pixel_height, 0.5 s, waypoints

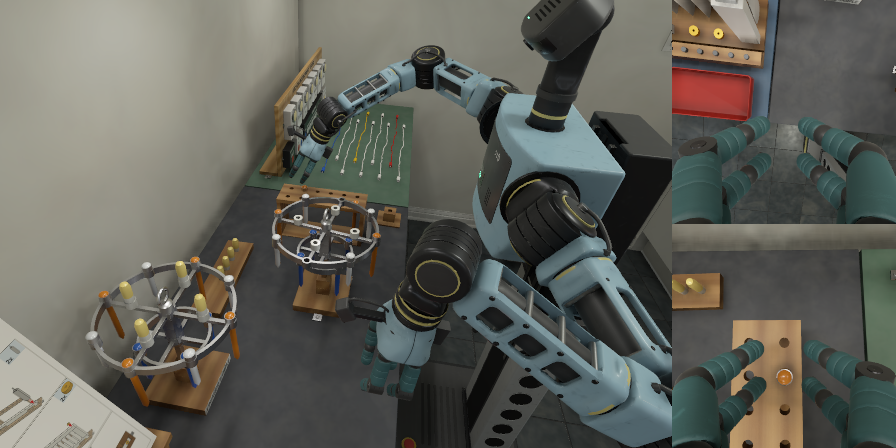R -83 650 1083, -42 91 7, 17 1 99, 33, tips 19 -24 131, 19 24 131, -19 24 131, -19 -24 131. L 82 502 317, -20 98 2, 7 -1 100, 23, tips 18 19 131, 19 -19 131, -19 -19 131, -19 20 131. Base. Camera 854, 3 61 79, 100 -4 0

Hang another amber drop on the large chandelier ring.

R299182167501500500501t500500500i500501500m500499500r500501500 L379371351500500500501t500500500i500500500m500500500r500500500
